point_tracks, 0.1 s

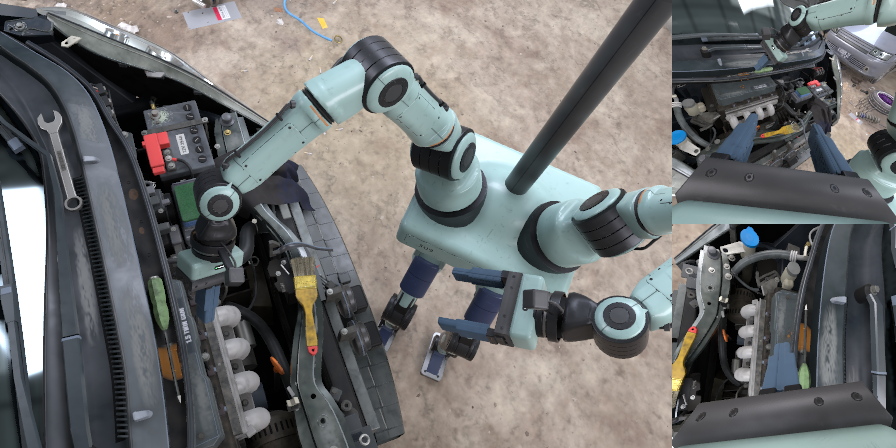R -220 149 988, -18 87 47, -72 21 -66, 0. L 178 112 874, -85 -10 51, 34 -85 40, 71. Camera 1982, 9 -45 -89
0: (210.5, 251.5, 0.932)
1: (209.8, 309.7, 0.994)
2: (199.5, 313.4, 0.981)
10: (537.1, 312.4, 0.813)
11: (461.8, 271.4, 0.892)
12: (446.3, 326.5, 0.856)

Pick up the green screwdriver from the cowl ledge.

0: (208.8, 252.5, 0.932)
1: (208.1, 310.1, 0.995)
2: (197.7, 313.7, 0.982)
10: (536.8, 312.1, 0.813)
11: (461.5, 271.2, 0.893)
12: (446.0, 326.4, 0.856)
